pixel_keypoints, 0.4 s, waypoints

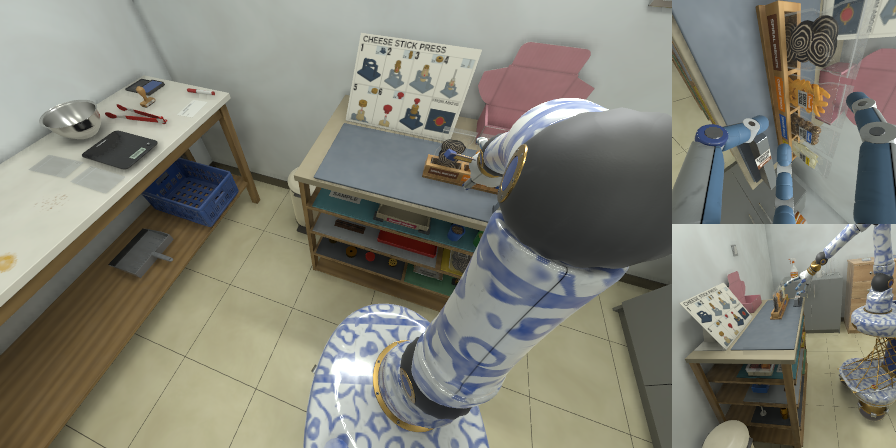R 388 -135 677, 39 -7 92, 70 -62 -35, 73, tips 0 -28 147, 71 41 147, -19 12 146. Base. Camera 1437, 0 -58 -82

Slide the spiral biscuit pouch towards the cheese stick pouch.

R640399533619435525638383545t500499499i500500499m500500500 B500500500
